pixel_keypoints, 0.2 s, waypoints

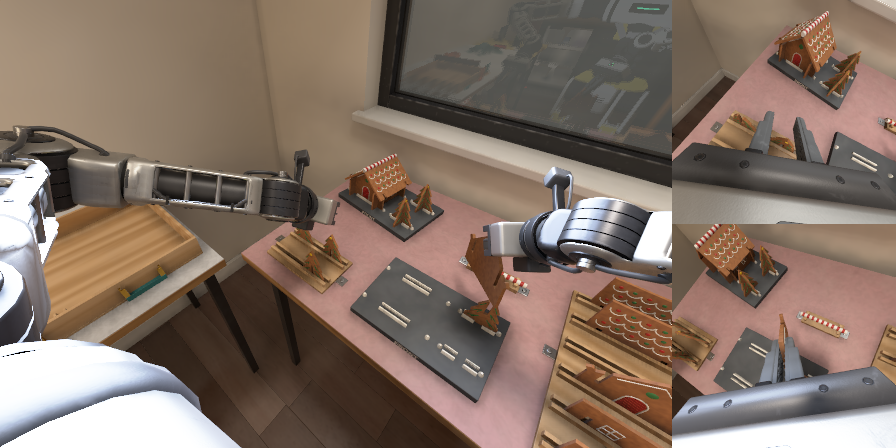R 282 36 500, 2 13 99, 100 2 -2, 5. L -27 -32 631, 29 3 96, 92 26 -29, 28. Base. Camera 564, 0 -74 -68

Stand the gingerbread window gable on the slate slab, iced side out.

R691523536636529524646528529 L466470500497482499478474500 B500500500
